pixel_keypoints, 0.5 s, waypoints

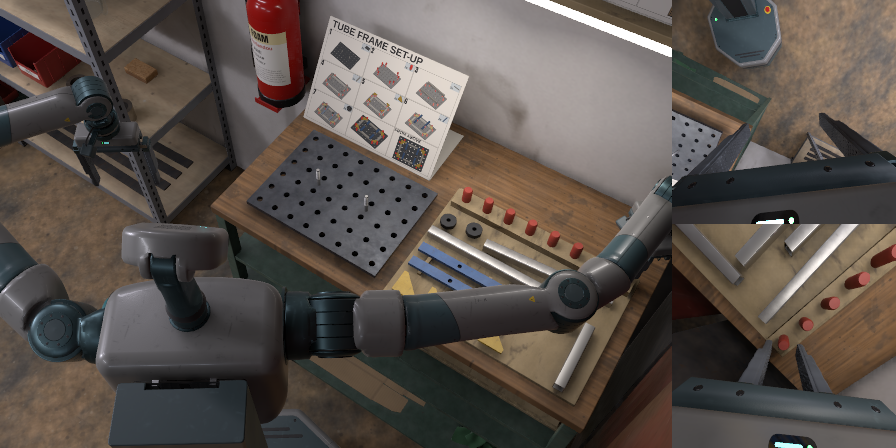R 680 93 1627, 2 57 82, -9 -82 57, 45. L -485 -106 1627, 2 57 82, -100 3 1, 128. Base. Camera 1510, -2 -56 -82

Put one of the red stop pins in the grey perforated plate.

R803531521 L276379500259432500323429500 B500500500
